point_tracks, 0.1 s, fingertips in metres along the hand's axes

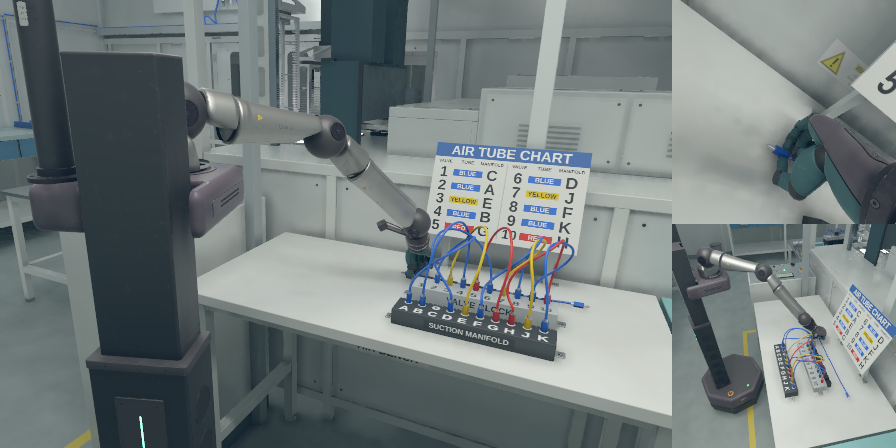R 228 159 1419, -9 94 32, 42 -25 87, 4, tips 17 32 107, 18 59 108, 7 43 74, -10 40 66, -21 39 60. Base. Camera 554, 2 -96 -29
0: (416.7, 238.7, 1.381)
1: (409.8, 277.5, 1.409)
2: (412.0, 274.7, 1.429)
3 thumb: (0.017, 0.032, 0.107)
4 index: (0.018, 0.059, 0.108)
5 middle: (0.007, 0.043, 0.074)
6 ring: (-0.010, 0.040, 0.066)
7 little: (-0.021, 0.039, 0.060)
base: (0.000, 0.000, 0.000)

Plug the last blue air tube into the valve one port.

0: (416.6, 238.4, 1.380)
1: (409.9, 276.9, 1.410)
2: (411.8, 274.6, 1.427)
3 thumb: (0.020, 0.052, 0.094)
4 index: (0.022, 0.041, 0.095)
5 middle: (0.007, 0.043, 0.071)
6 ring: (-0.010, 0.040, 0.063)
7 little: (-0.021, 0.039, 0.057)
